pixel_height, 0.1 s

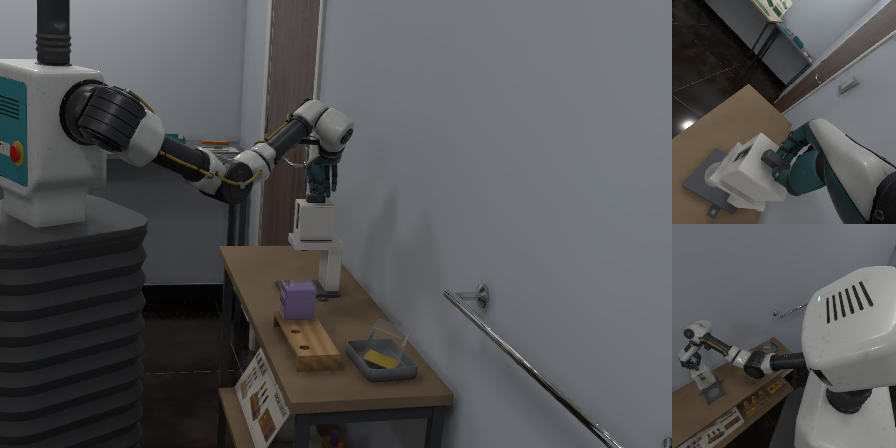R -5 494 2089, 8 99 8, -30 -5 95, 11, tips 16 33 124, 22 59 125, 5 59 125, -13 53 122, -28 54 109. Base. Camera 751, 2 26 97, 100 -8 0

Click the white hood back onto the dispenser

R317196252500500500489t502518494i499489496m500493497r500500500l500500500 B500500500
